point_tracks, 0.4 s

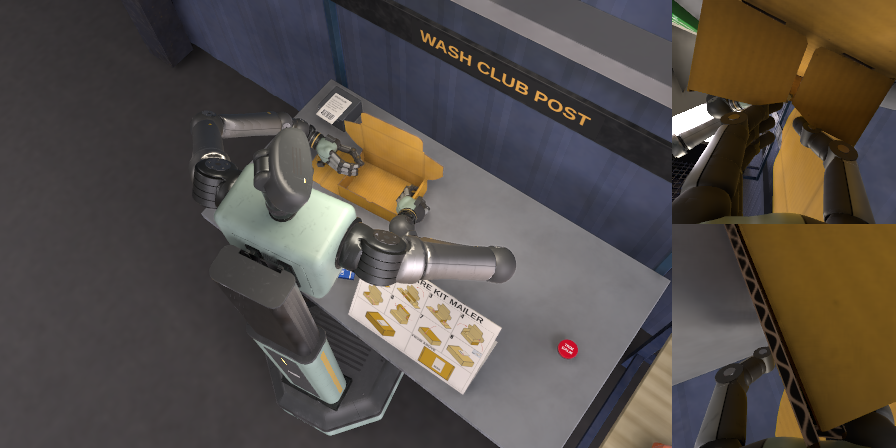R 270 -85 2039, 31 -41 86, -82 -57 3, 6, tips 0 -9 143, 23 13 142, 0 15 144, -23 20 146. L 68 -197 2076, 84 53 -11, 49 -64 59, 20, tips 0 20 147, 23 -10 150, 0 -18 147, -23 -18 146. Base. Camera 1864, -11 -44 -89
0: (408.8, 211.6, 1.936)
1: (419.7, 199.4, 2.038)
2: (413.2, 195.0, 2.039)
3: (0.000, -0.009, 0.143)
4: (0.023, 0.013, 0.142)
5: (0.000, 0.015, 0.144)
6: (-0.023, 0.020, 0.146)
10: (325.3, 145.9, 2.089)
11: (357.9, 161.0, 2.088)
12: (352.3, 168.0, 2.064)
13: (0.000, 0.020, 0.147)
14: (0.023, -0.010, 0.150)
15: (0.000, -0.018, 0.147)
16: (-0.023, -0.018, 0.146)
base: (0.000, 0.000, 0.000)

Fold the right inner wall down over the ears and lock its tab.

0: (402.4, 210.7, 1.951)
1: (418.5, 200.0, 2.046)
2: (413.1, 197.1, 2.051)
3: (0.000, -0.003, 0.140)
4: (0.023, 0.006, 0.139)
5: (0.000, 0.011, 0.142)
6: (-0.023, 0.013, 0.144)
10: (325.0, 147.0, 2.095)
11: (357.7, 161.7, 2.094)
12: (351.8, 169.2, 2.068)
13: (0.000, 0.023, 0.148)
14: (0.023, -0.011, 0.150)
